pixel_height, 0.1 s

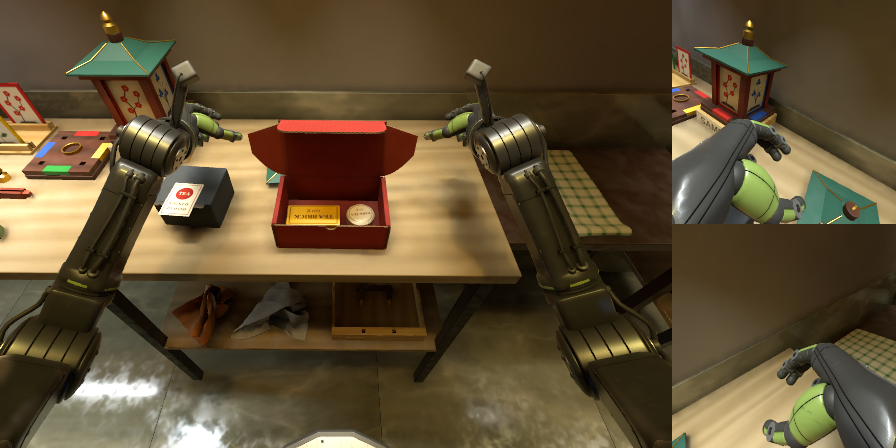R 207 373 557, -49 62 62, 75 -6 65, 52, tips 15 13 125, 23 80 125, 6 80 125, -10 40 66, -21 39 60. L -218 373 555, 49 62 61, 75 6 -66, 53, tips 15 -13 124, 24 -80 125, 6 -80 125, -10 -40 66, -21 -39 59. Base. Head 0 50. Camera 539, 0 77 64, 100 0 0

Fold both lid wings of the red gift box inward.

R436130160t500500500i500500500m500500500r500500499l501500499 L229129162500501500501t500500500i500500500m500500500l500500499 B500500500
